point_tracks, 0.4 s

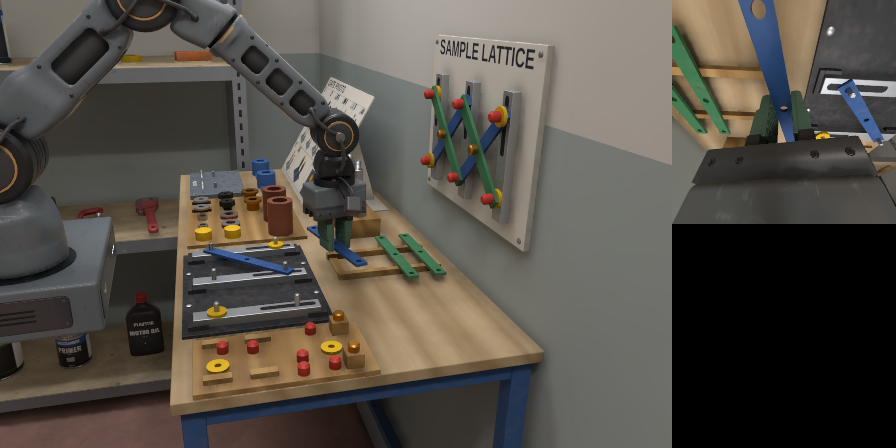R -2 28 999, 1 94 35, -89 16 -42, 20. Base. Camera 440, 0 -94 -34
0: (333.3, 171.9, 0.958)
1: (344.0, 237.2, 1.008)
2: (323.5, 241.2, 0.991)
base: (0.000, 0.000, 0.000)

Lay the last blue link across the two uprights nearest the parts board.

0: (296.3, 179.5, 0.915)
1: (302.4, 247.9, 0.963)
2: (293.1, 251.2, 0.950)
